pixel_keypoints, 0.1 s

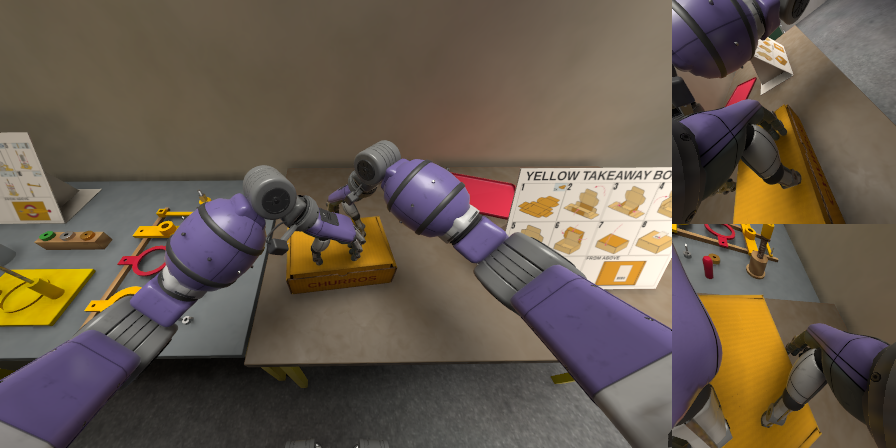R 26 2 611, 16 76 63, -71 -35 61, 96, tips 15 -11 123, 21 96 126, 4 107 125, -12 107 122. L 1 74 497, -1 66 75, -98 15 -14, 62, tips 15 -9 125, 21 -86 126, 4 -86 125, -12 -86 121. Base. Head -1 48. Camera 1321, 0 -66 -75

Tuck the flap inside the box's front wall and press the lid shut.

R502443501524510505495490497t500503500i501498501m500499500r500500500 L500503542484558536515549533t500500500i500500500m501501500r499499500
